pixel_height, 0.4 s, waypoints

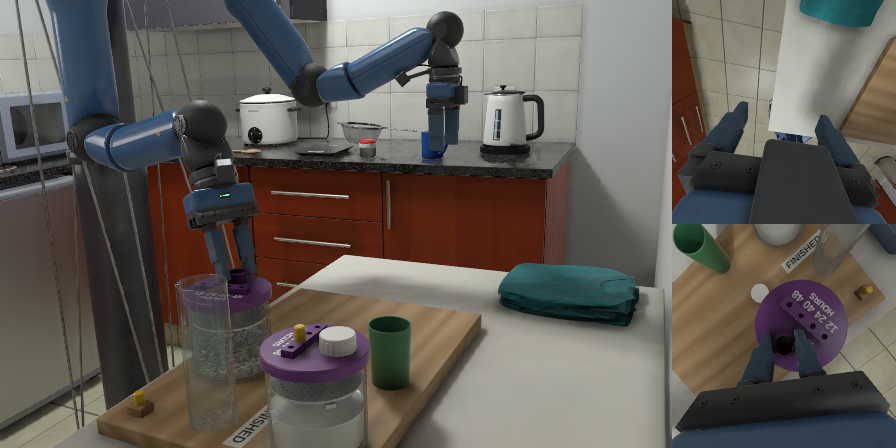R -157 294 901, 22 92 -33, -84 0 -54, 31. L 220 177 1354, 0 100 0, -44 0 -90, 94. Base. Camera 456, -1 25 97, 100 4 0

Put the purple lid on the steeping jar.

R236277150500500501469 L443141279 B500500500
